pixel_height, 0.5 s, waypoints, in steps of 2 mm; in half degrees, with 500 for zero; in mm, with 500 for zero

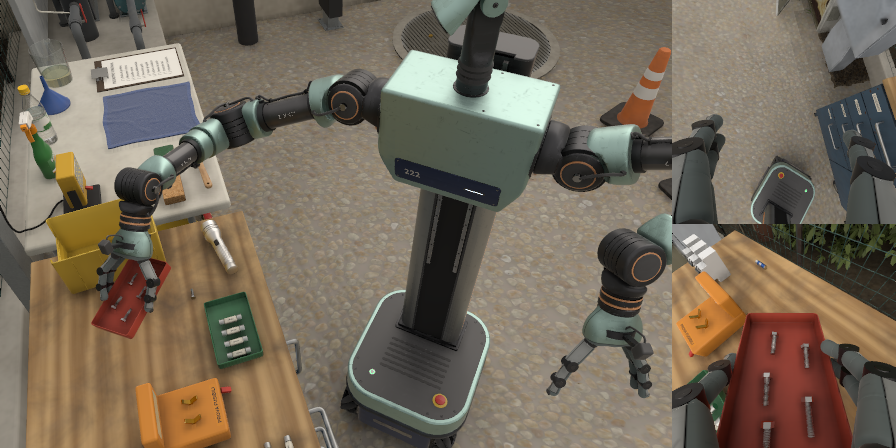R -438 946 665, -16 77 -62, -92 11 37, 91, tips 0 -57 146, 12 48 146, -12 54 147. L 427 855 422, -4 90 -44, -100 -8 -6, 126, tips 0 75 145, 12 -74 147, -12 -74 147. Camera 1948, 0 74 68, 100 1 0

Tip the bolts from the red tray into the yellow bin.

R124294503502505499485t500515501i500493500m500483500 L597386547
